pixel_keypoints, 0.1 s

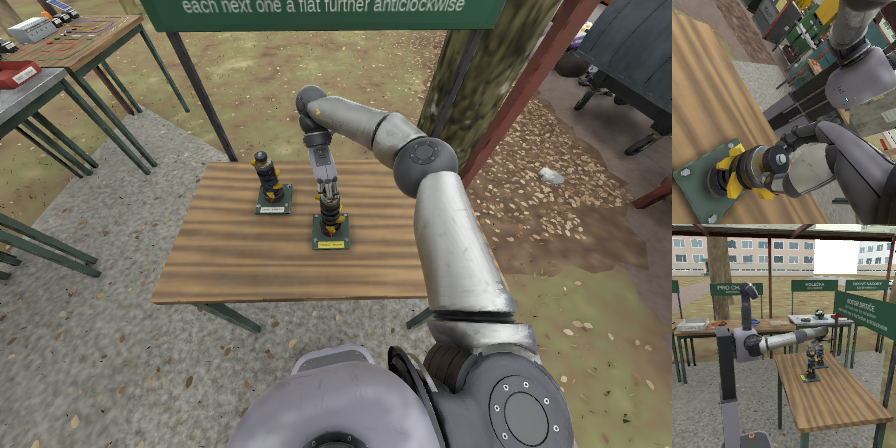R -18 -86 580, -1 55 83, 24 81 -54, 33, tips 13 17 105, 20 62 105, 5 62 105, -9 34 55. Base. Head -11 57. Camera 627, 0 -55 -84

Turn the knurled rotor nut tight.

R491393500491441493494457508t500503500i499499500m500496500r500500500 B500500500 E499500
